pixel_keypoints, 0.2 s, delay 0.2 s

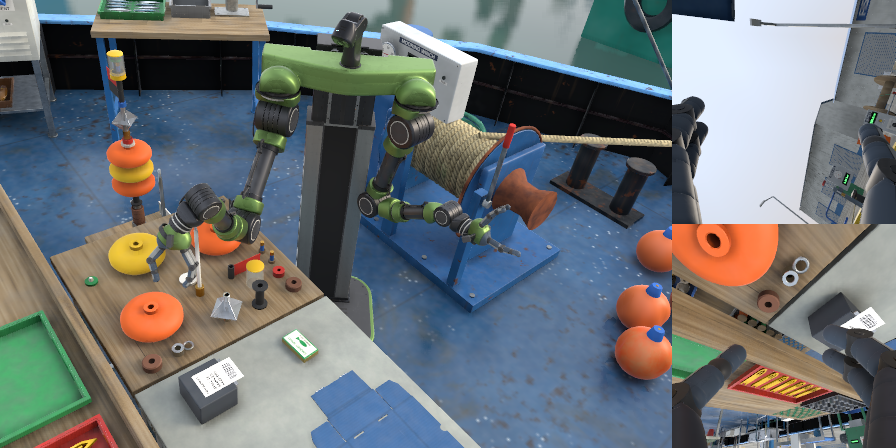R -443 148 1562, -13 96 24, 99 13 0, 65, tips 0 -42 145, 12 41 147, -12 41 147. L 534 22 1779, 61 -4 -79, 32 93 20, 126, tips 0 75 145, 12 -74 147, -12 -74 147. Base. Camera 2178, 10 -77 -63

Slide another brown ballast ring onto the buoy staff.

R335569511313622515344636506t500500500i500501500m500500500 L640511500677542500665476500 B500500500
